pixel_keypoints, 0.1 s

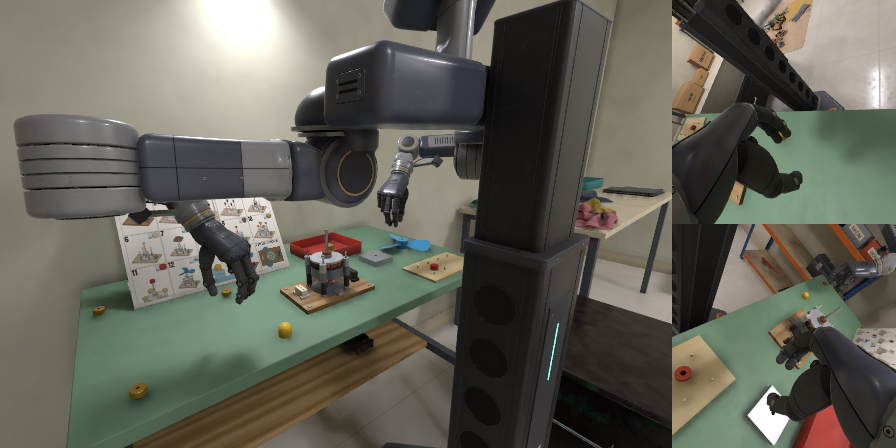R 182 -12 951, 2 97 26, -55 23 -81, 40, tips 15 19 124, 24 74 125, 6 74 125, -10 41 66, -21 39 59. L -209 131 608, -2 96 29, -96 -10 26, 47, tips 15 -16 124, 24 -78 125, 6 -78 125, -10 -40 66, -21 -39 60. Base. Camera 388, -2 -97 -26

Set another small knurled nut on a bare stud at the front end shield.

R560433500563490496556495504t500500500i500500500m500500500r500500499l501500500 L362534444355622444384631444t500500500i500499500m500500500l500500499
